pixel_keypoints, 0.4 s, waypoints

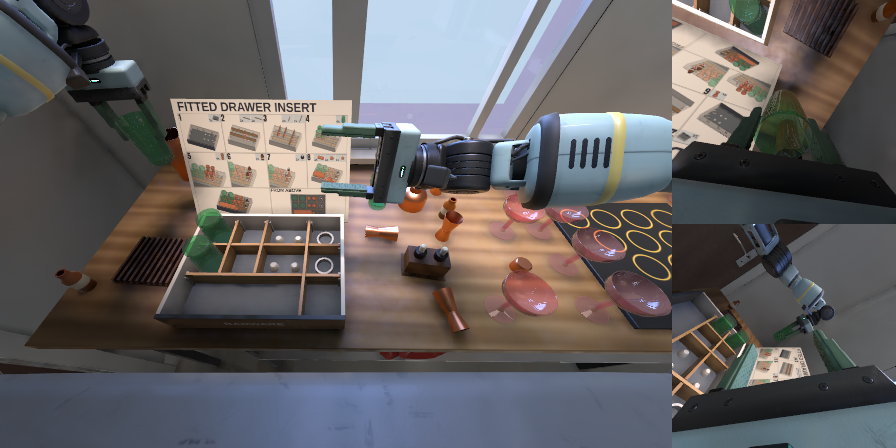R -10 -96 342, -100 -6 -1, 5 -80 -59, 79. L -410 -195 476, 0 61 79, -99 11 -9, 61. Base. Head 0 52. Camera 494, 0 -62 -79

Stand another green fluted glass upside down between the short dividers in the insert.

R569411494492453496491360492 L260264500289364501325360499 B500500500
